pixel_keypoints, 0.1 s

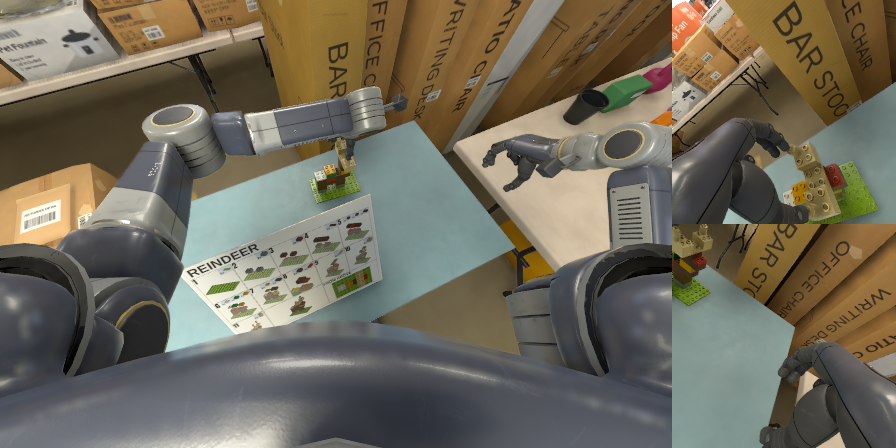R 398 -122 589, 0 41 91, -34 -86 38, 61, tips 15 8 124, 24 85 126, 6 84 125, -10 40 66, -21 39 59. L 16 -217 664, 0 39 92, 44 83 -35, 66, tips 15 -6 125, 23 -87 125, 6 -88 126, -10 -40 66, -21 -40 59. Base. Head 0 66. Camera 1508, 0 -40 -91

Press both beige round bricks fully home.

R698370500670442503652407498t500500500i500500500m500500500r500500500l500500500 L506331510513402506497366510t500500500i500500500m500500499r500500500l500501500 B500500500
